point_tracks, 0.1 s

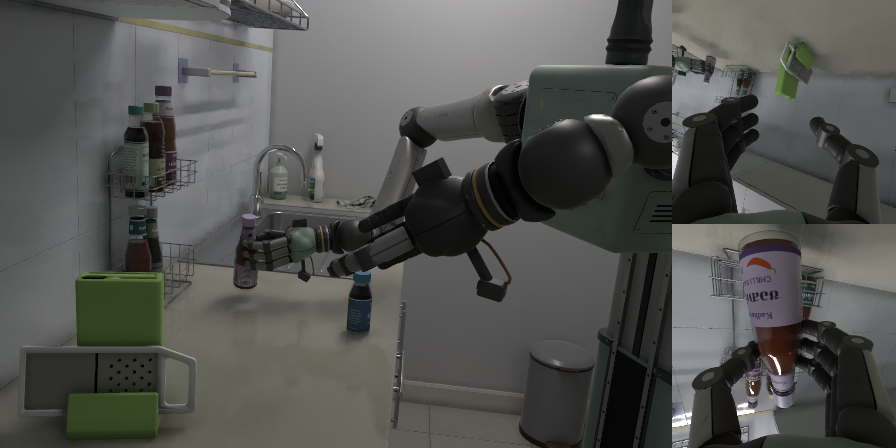R -191 52 1406, -99 11 -11, 15 42 -90, 42, tips 0 -35 144, 23 27 147, 0 24 147, -23 17 145. L 29 31 690, -72 35 60, -53 29 -80, 60, tips 0 40 145, 23 -37 146, 0 -38 147, -23 -38 146. Base. Camera 502, 6 -97 -22
0: (302.2, 240.5, 1.419)
1: (247.2, 240.6, 1.433)
2: (248.0, 253.3, 1.378)
3: (0.000, -0.035, 0.144)
4: (0.023, 0.027, 0.147)
5: (0.000, 0.024, 0.147)
6: (-0.023, 0.017, 0.145)
10: (454.6, 211.7, 0.617)
11: (342.4, 264.7, 0.658)
12: (379.7, 240.5, 0.722)
13: (0.000, 0.040, 0.145)
14: (0.023, -0.037, 0.146)
15: (0.000, -0.038, 0.147)
16: (-0.023, -0.038, 0.146)
base: (0.000, 0.000, 0.000)

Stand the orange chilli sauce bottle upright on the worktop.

0: (301.0, 243.7, 1.407)
1: (247.4, 244.2, 1.430)
2: (245.0, 251.1, 1.385)
3: (0.000, -0.008, 0.136)
4: (0.023, 0.008, 0.140)
5: (0.000, 0.005, 0.141)
6: (-0.023, 0.008, 0.142)
10: (454.8, 211.9, 0.617)
11: (342.4, 264.8, 0.658)
12: (379.8, 240.5, 0.721)
13: (0.000, 0.039, 0.145)
14: (0.023, -0.038, 0.146)
15: (0.000, -0.039, 0.146)
